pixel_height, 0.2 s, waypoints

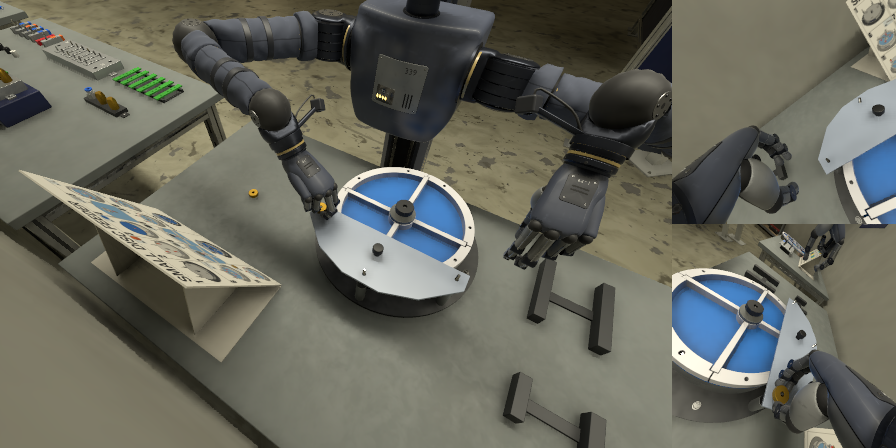R -28 510 432, 0 100 1, 73 1 -69, 18, tips 14 31 124, 24 64 125, 6 64 124, -10 40 59, -21 40 53. L 294 398 262, 0 100 1, 51 0 86, 31, tips 15 -24 124, 24 -70 126, 6 -70 125, -10 -40 66, -22 -39 59. Base. Camera 641, 1 80 60, 100 -1 0

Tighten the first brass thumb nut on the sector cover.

R320205131499539500485t504517495i497490497m500492497r500501499l500500499 L518244243500500500501t499500500i500499500m500500500r500500500l500500500 B500500500
